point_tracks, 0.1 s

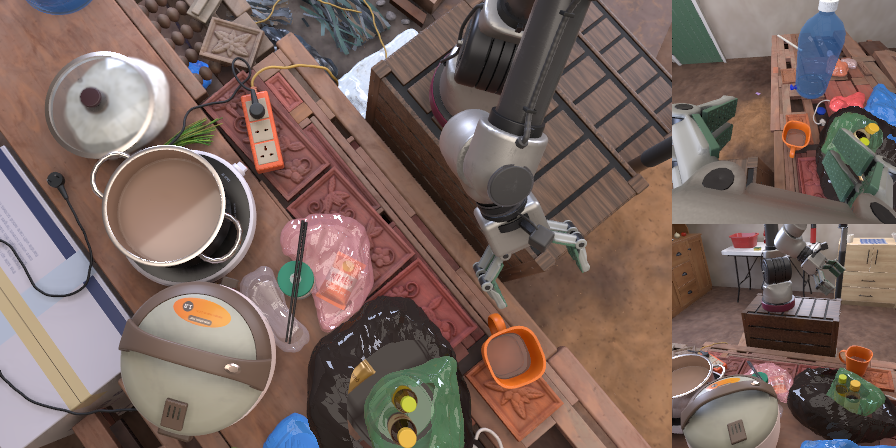R 295 81 908, 48 72 50, -88 44 20, 112. Camera 1308, -1 -16 -99
0: (509.8, 218.7, 0.848)
1: (580.7, 258.9, 0.895)
2: (495.5, 297.2, 0.922)

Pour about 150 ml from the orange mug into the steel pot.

0: (502.3, 236.1, 0.891)
1: (570.8, 273.5, 0.938)
2: (490.6, 311.7, 0.961)
